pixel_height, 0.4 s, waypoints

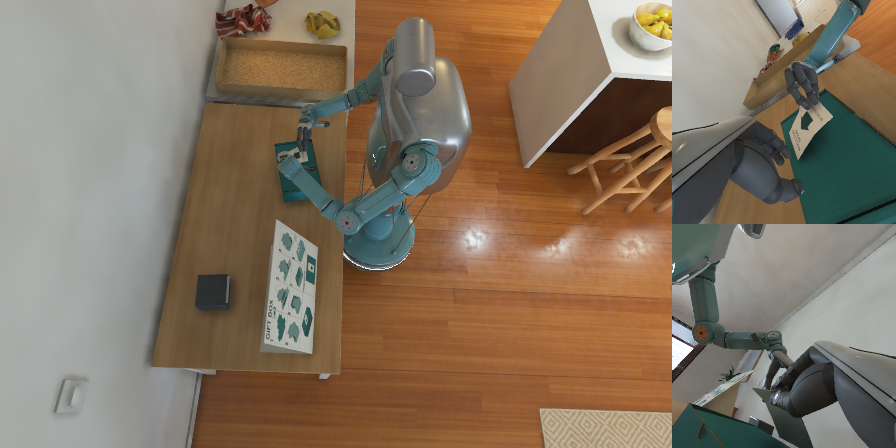R -51 1405 967, -5 31 -95, -26 -92 -29, 0, tips 15 39 124, 21 48 125, 4 51 125. L -112 1399 855, 0 100 1, 37 1 -93, 33, tips 15 -23 125, 21 -71 125, 4 -71 125. Base. Camera 1544, 6 91 41, 100 -6 0

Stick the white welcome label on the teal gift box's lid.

R303150125502499504500t506519492i499491497m501494497 L285162126500500500499t500499500i500500500m500500500
